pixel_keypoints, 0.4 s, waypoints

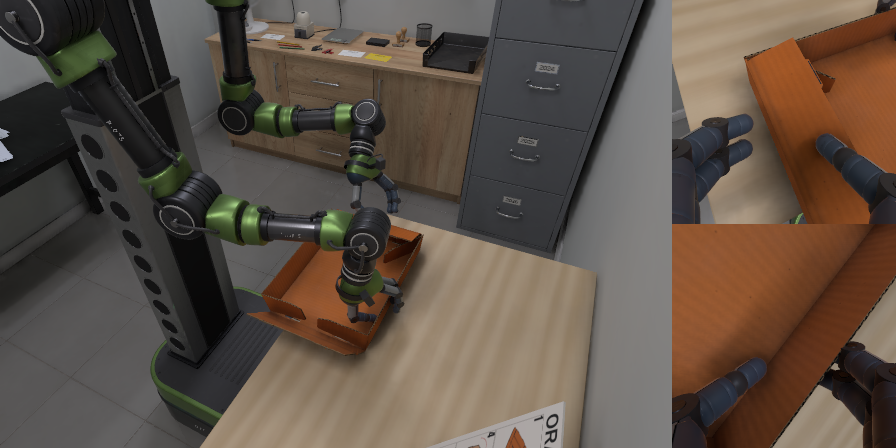R 96 185 969, 44 57 69, 82 -56 -5, 36, tips 0 -23 143, 12 32 147, -12 28 147. L 111 -29 1130, 39 91 13, -82 41 -41, 51, tips 0 35 145, 12 -33 147, -12 -33 147. Base. Camera 1595, -4 -76 -64

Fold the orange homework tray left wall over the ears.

R521591505531643505555619504t500493502i500497500m500501500 L528421506536495505549485513t500488498i500509498m500509498 B500500500
